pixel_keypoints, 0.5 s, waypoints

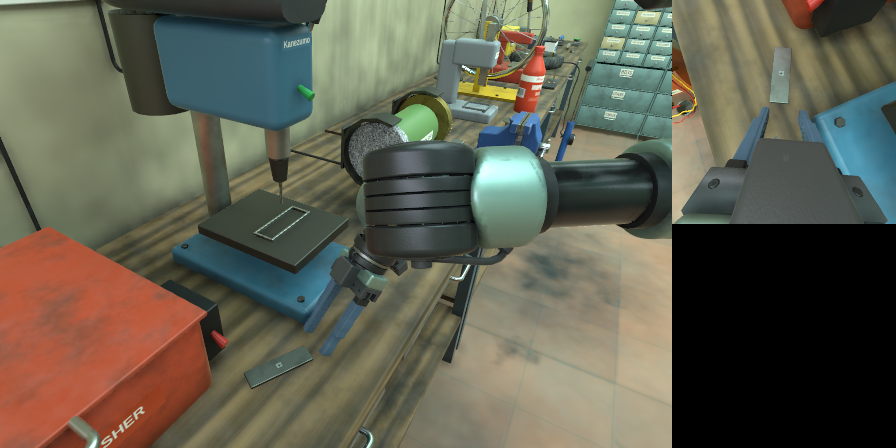R -26 176 644, -52 84 17, -52 -47 72, 43. Camera 1312, 2 -84 -54

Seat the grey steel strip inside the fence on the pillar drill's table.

R509566452479688443456641457
